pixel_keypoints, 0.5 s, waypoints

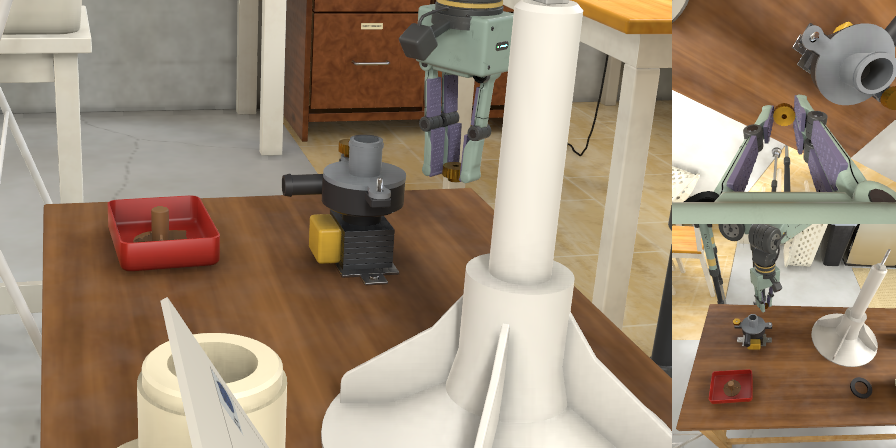R 119 -64 1107, -4 93 36, -70 -28 65, 24. Camera 1106, 4 -93 -35

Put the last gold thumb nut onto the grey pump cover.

R566181464575367484542370447
